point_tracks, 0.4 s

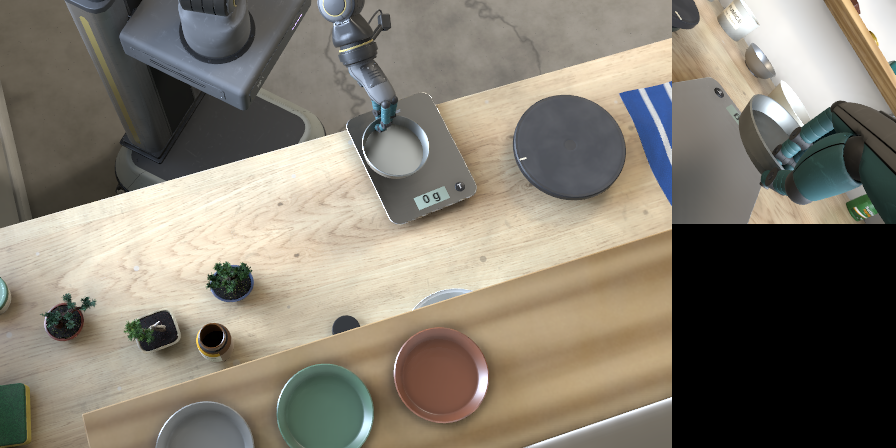R 78 -174 1512, 4 65 75, 48 65 -59, 0, tips 14 32 104, 17 43 105, 4 43 105. Camera 2375, 3 -32 -95
0: (380.7, 66.0, 1.422)
1: (377.8, 117.9, 1.518)
2: (383.8, 124.6, 1.507)
3: (0.014, 0.032, 0.104)
4: (0.017, 0.043, 0.105)
5: (0.004, 0.043, 0.105)

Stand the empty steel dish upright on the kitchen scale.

0: (389.7, 65.6, 1.464)
1: (390.4, 114.2, 1.563)
2: (396.1, 120.9, 1.551)
3: (0.017, 0.056, 0.093)
4: (0.016, 0.026, 0.096)
5: (0.004, 0.033, 0.099)
